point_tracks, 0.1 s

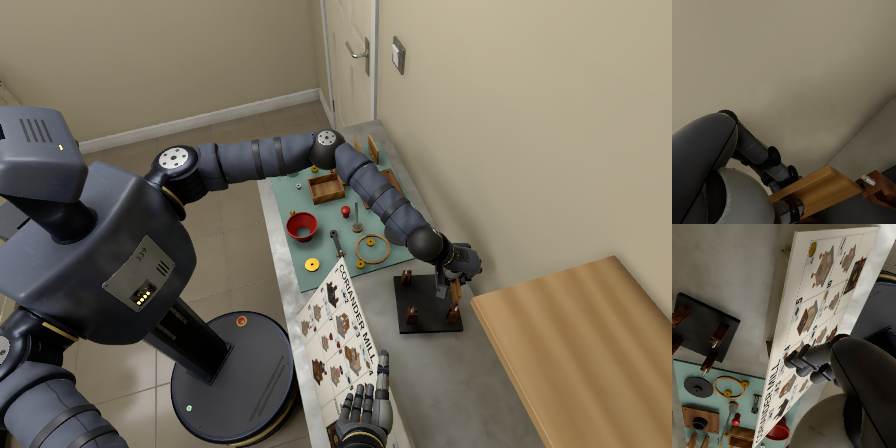R 71 248 609, 19 -65 74, -3 74 67, 96, tips 15 -12 123, 21 106 124, 4 106 125, -13 107 122, -28 104 102. L 306 139 935, 8 50 86, -99 12 3, 2, tips 14 -34 124, 23 -50 126, 6 -52 125, -10 -43 56, -22 -41 51. Base. Camera 1019, -7 -57 -82
0: (370.1, 457.4, 0.521)
1: (382.7, 357.5, 0.571)
2: (375.1, 391.3, 0.648)
3: (0.015, -0.012, 0.123)
4: (0.021, 0.106, 0.124)
5: (0.004, 0.106, 0.125)
6: (-0.013, 0.107, 0.122)
7: (-0.028, 0.104, 0.102)
10: (468.1, 258.1, 0.832)
11: (453.0, 278.9, 0.935)
12: (461.7, 277.9, 0.935)
13: (0.014, -0.034, 0.124)
14: (0.023, -0.050, 0.126)
15: (0.006, -0.052, 0.125)
16: (-0.010, -0.043, 0.056)
17: (-0.022, -0.041, 0.051)
base: (0.000, 0.000, 0.000)

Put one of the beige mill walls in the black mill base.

0: (370.0, 457.6, 0.521)
1: (382.6, 357.6, 0.571)
2: (375.1, 391.4, 0.648)
10: (469.2, 258.9, 0.831)
11: (453.8, 278.9, 0.935)
12: (461.8, 277.9, 0.935)
13: (0.018, -0.057, 0.116)
14: (0.021, -0.041, 0.122)
15: (0.005, -0.044, 0.121)
